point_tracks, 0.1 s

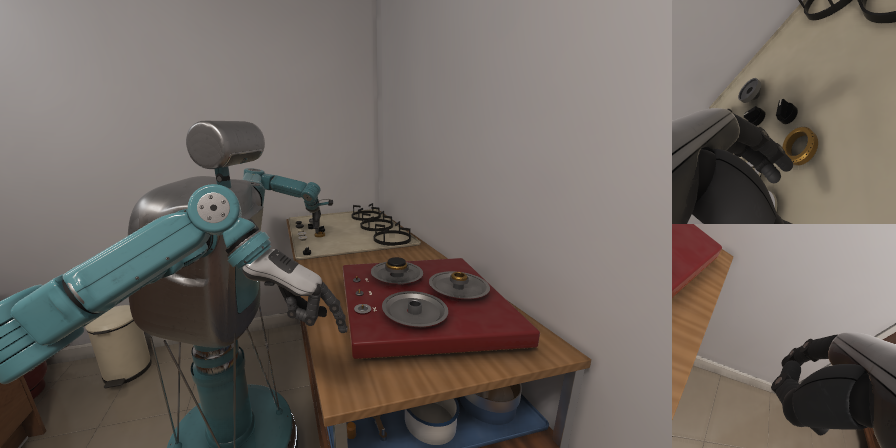R -54 165 490, 5 96 29, 97 2 -24, 0, tips 32 78 95, 29 110 121, 5 40 64. L -92 19 1512, 4 96 28, 7 28 -96, 55, tips 15 -12 125, 21 -82 126, 4 -81 125. Base. Camera 529, -5 -96 -29
0: (293.3, 257.6, 0.455)
1: (294.4, 327.6, 0.492)
2: (306.5, 328.8, 0.487)
3: (0.032, 0.078, 0.095)
4: (0.029, 0.110, 0.121)
5: (0.005, 0.040, 0.064)
10: (314.4, 202.8, 1.479)
11: (316.0, 229.2, 1.477)
12: (315.9, 224.8, 1.548)
13: (0.015, -0.012, 0.125)
14: (0.021, -0.082, 0.126)
15: (0.004, -0.081, 0.125)
base: (0.000, 0.000, 0.000)

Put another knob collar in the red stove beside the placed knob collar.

0: (293.3, 257.5, 0.455)
1: (294.4, 327.5, 0.492)
2: (306.5, 328.8, 0.487)
10: (309.0, 202.0, 1.520)
11: (311.8, 227.7, 1.519)
12: (309.5, 223.5, 1.589)
15: (0.004, -0.080, 0.125)
